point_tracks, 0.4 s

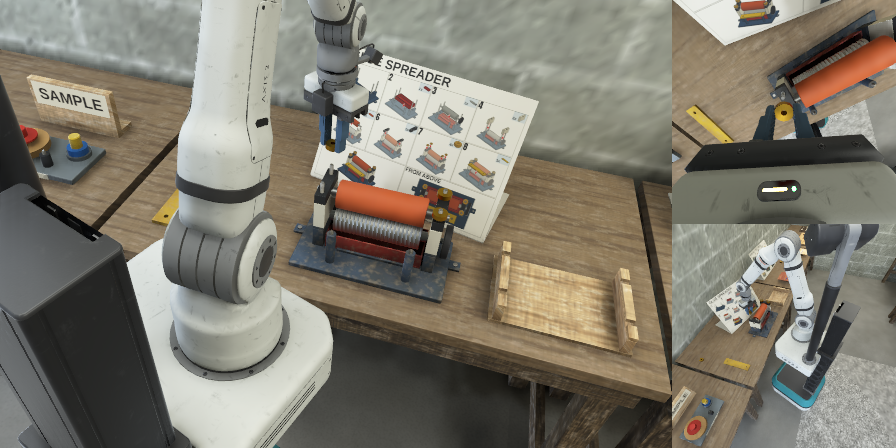R -5 -152 1029, -5 74 67, 75 48 -46, 25. Base. Camera 794, 6 -74 -67
0: (335.6, 81.5, 0.948)
1: (323.1, 135.6, 1.039)
2: (341.3, 145.6, 1.018)
base: (0.000, 0.000, 0.000)

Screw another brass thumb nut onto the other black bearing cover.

0: (334.5, 95.4, 0.969)
1: (324.1, 148.3, 1.058)
2: (338.3, 156.3, 1.041)
